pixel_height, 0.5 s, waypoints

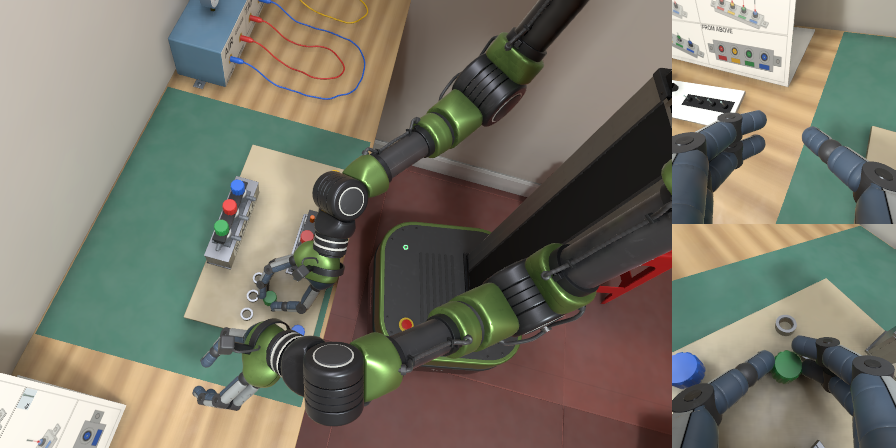R -25 844 236, -69 62 -38, -63 -25 74, 17, tips 0 -16 145, 12 15 146, -12 21 147. L -108 741 85, -74 64 -20, -9 21 97, 30, tips 0 24 146, 12 -23 146, -12 -23 147. Camera 880, 10 90 42, 99 -11 0

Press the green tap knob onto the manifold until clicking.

R294260087502478502484t500503499i500500500m500493498 L208375139500500500499t500500499i500501500m500499500
